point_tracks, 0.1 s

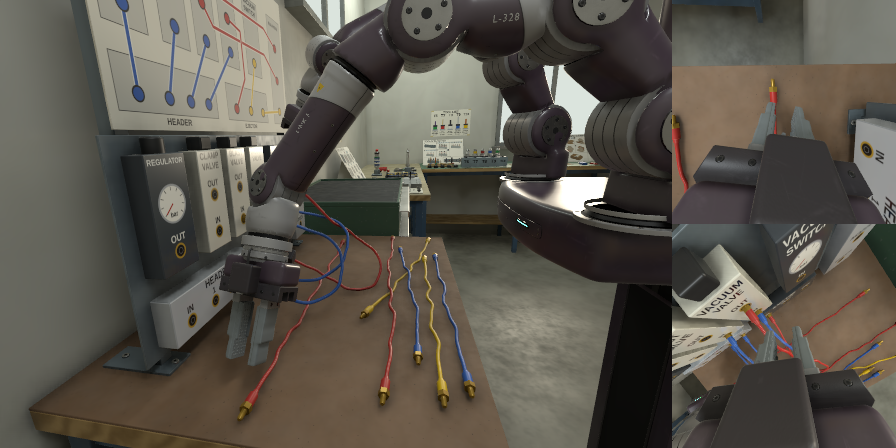R -91 -137 734, -31 81 49, 62 -22 76, 25. L -118 169 439, -16 98 -13, -91 -9 40, 25. Base. Camera 330, -4 -97 -25
0: (309.3, 108.9, 0.675)
1: (287.2, 162.6, 0.717)
2: (301.4, 161.0, 0.751)
10: (263.0, 260.6, 0.454)
11: (232.9, 345.8, 0.448)
12: (260.4, 354.3, 0.430)
base: (0.000, 0.000, 0.000)

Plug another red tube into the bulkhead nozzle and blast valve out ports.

0: (316.5, 118.0, 0.721)
1: (298.6, 167.3, 0.777)
2: (314.2, 165.6, 0.803)
10: (263.0, 261.7, 0.451)
11: (232.8, 348.3, 0.443)
12: (261.3, 356.2, 0.426)
